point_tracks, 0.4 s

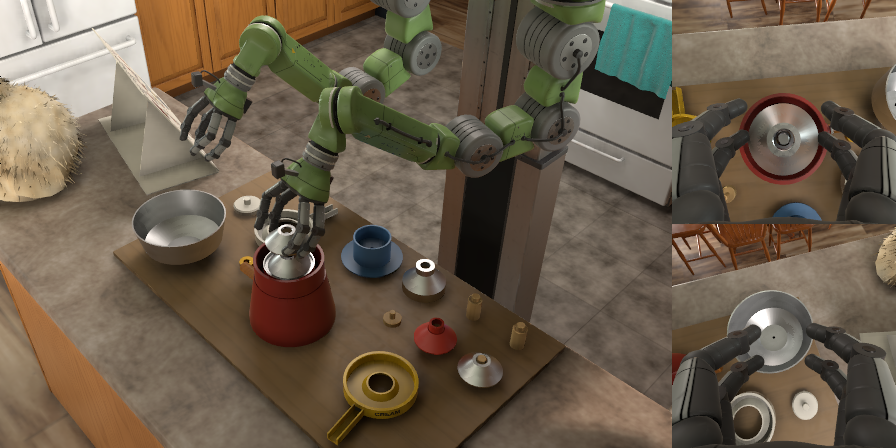R -284 -162 1501, -56 79 25, -47 -55 69, 45, tips 18 -30 146, 18 31 147, -18 31 146, -18 -30 147. L -99 23 1315, -44 86 26, -59 -49 64, 74, tips 18 45 147, 18 -45 147, -18 -46 146, -18 46 146. Base. Camera 1057, -1 -78 -63
0: (227.1, 95.1, 1.471)
1: (201.8, 151.5, 1.479)
2: (191.2, 136.4, 1.524)
3: (0.018, -0.030, 0.146)
4: (0.018, 0.031, 0.147)
5: (-0.018, 0.031, 0.146)
6: (-0.018, -0.030, 0.147)
10: (308.6, 177.1, 1.283)
11: (266.1, 222.8, 1.345)
12: (294.4, 249.2, 1.284)
13: (0.018, 0.045, 0.147)
14: (0.018, -0.045, 0.147)
15: (-0.018, -0.046, 0.146)
16: (-0.018, 0.046, 0.146)
base: (0.000, 0.000, 0.000)

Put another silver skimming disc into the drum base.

0: (227.3, 95.0, 1.471)
1: (201.9, 151.3, 1.479)
2: (191.3, 136.3, 1.524)
5: (-0.018, 0.030, 0.147)
6: (-0.018, -0.031, 0.147)
10: (308.5, 183.6, 1.293)
11: (266.3, 228.7, 1.354)
12: (294.5, 255.2, 1.293)
13: (0.018, 0.044, 0.147)
15: (-0.018, -0.039, 0.146)
16: (-0.018, 0.040, 0.147)
